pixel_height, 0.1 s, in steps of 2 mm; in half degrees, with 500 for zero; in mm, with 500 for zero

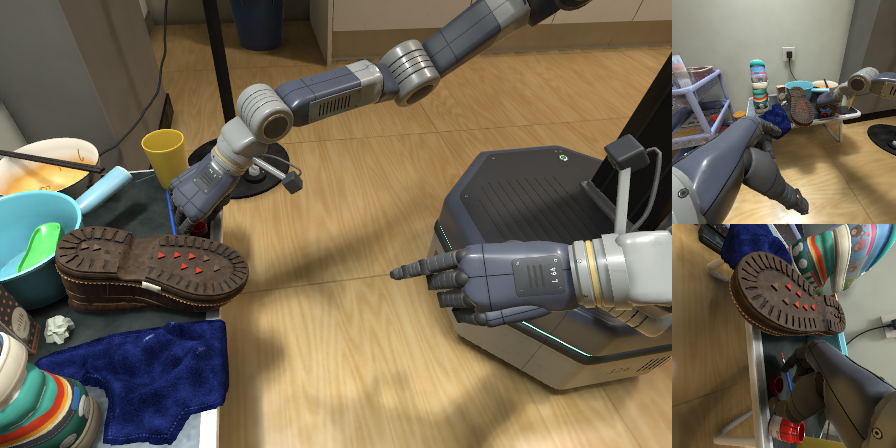R -224 510 491, -34 90 25, -59 0 -81, 26, tips 15 19 124, 16 75 125, 6 44 74, -10 40 66, -22 39 60. L 137 365 286, -32 79 53, 94 20 27, 72, tips 15 12 123, 15 -105 124, 6 -44 74, -10 -40 67, -21 -39 60. Camera 794, 2 71 70, 100 -3 0

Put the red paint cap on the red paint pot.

R198225139500500500501t500499500i500500500m500501500r499500501l500500500 L443270214500500500499t500500500i500500500m500500500r500500500l500500500
